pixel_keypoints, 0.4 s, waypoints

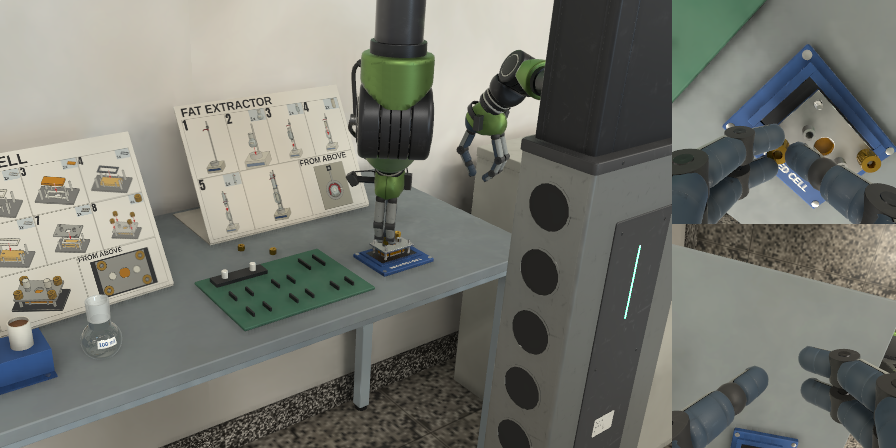R 314 -114 1620, -2 92 40, 80 25 -54, 20, tips 0 -19 146, 12 18 146, -12 18 146. L 102 21 1488, -2 92 40, 23 -38 89, 2, tips 0 9 144, 12 -8 146, -12 -10 146. Base. Camera 681, 2 -92 -40

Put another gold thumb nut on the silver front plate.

R648340500633416501652423499t500500500i500501500m500500500 L551434508549518500548522504t500495498i500504498m500506498 B500500500
